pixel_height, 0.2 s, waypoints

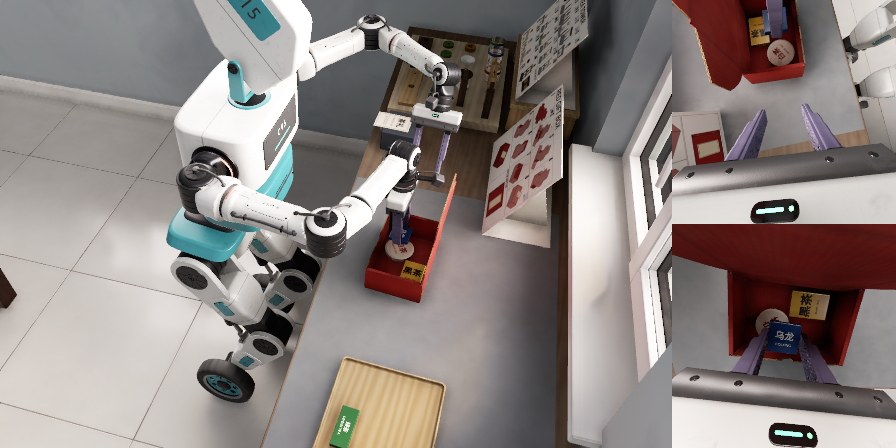R 189 1189 1068, 6 100 -4, -36 -1 -93, 51. L 266 1138 1268, -14 91 -39, -94 0 33, 60. Base. Camera 1298, 1 74 68, 100 -2 0

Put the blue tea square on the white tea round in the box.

R401235069501497499490 L424166159500500500500 B500500500
